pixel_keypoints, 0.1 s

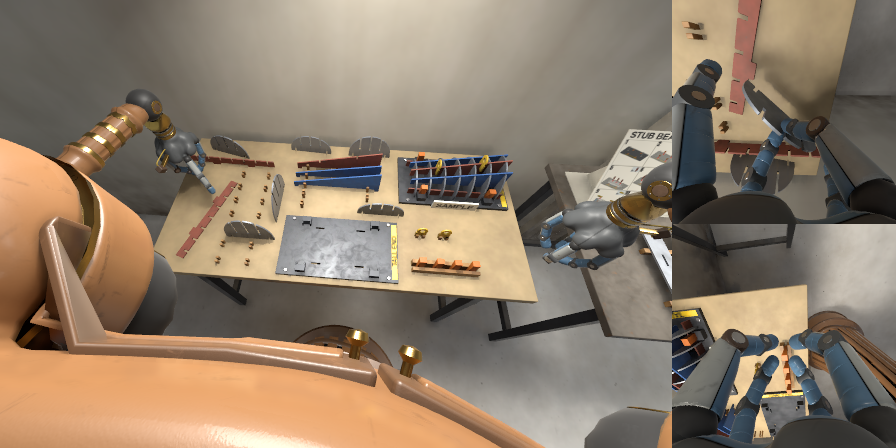R 567 69 699, 0 47 88, -83 49 -27, 29, tips 0 -25 179, 24 0 179, 0 24 179, -24 0 179. L -510 -197 992, 4 44 90, -76 59 -26, 0, tips 0 8 178, 116 0 177, 0 -9 178, -116 0 177. Base. Head 17 62. Camera 868, 0 -47 -88

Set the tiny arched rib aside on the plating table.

R757507500722532498713545501t500500499i500500500m500499500r501500500 L336391489352426490358423488t500473480i500500500m500539467r500500500 B500500500 E500500
